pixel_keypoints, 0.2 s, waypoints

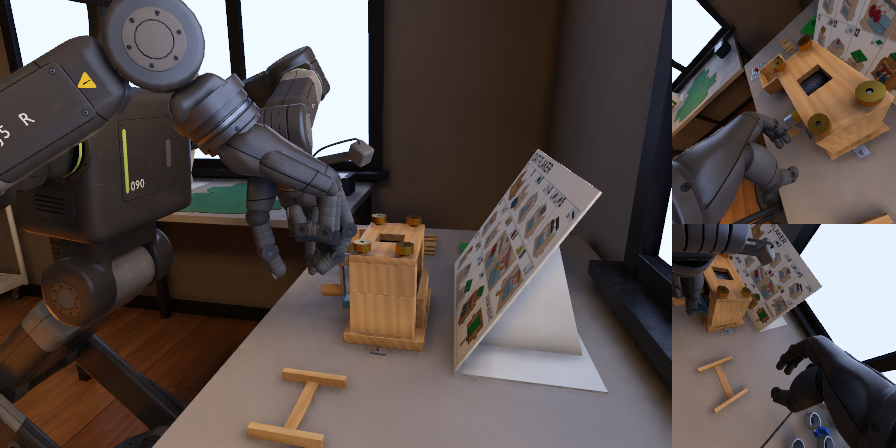R -36 36 437, 3 96 28, 95 -11 28, 27, tips 15 26 125, 24 68 126, 6 68 125, -10 40 66, -21 39 60. L -29 59 703, 1 99 16, -24 16 -96, 37, tips 15 -21 125, 24 -72 125, 7 -72 125, -10 -41 64, -22 -40 57. Base. Camera 377, -2 -96 -28

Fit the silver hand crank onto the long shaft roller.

R456368500437558499487548501t500500500i500500500m500500500r500500500l500500500 L479426494475546491486533498t500501500i500500500m500500500r500500500l500500502 B500500500
